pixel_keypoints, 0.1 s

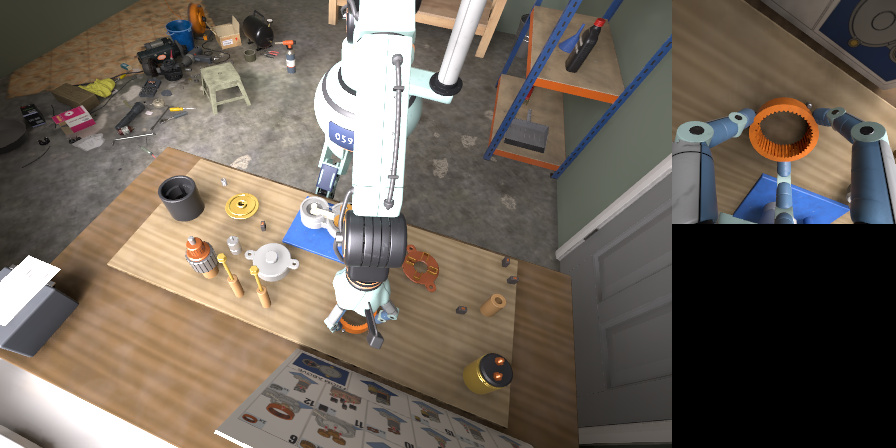R 39 164 622, -4 58 82, -94 -31 17, 71, tips 0 -43 146, 38 22 146, -38 22 146. Base. Camera 1438, 4 -57 -82

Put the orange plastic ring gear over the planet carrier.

R526584493539636496501615492t500519496i478487494m523486494
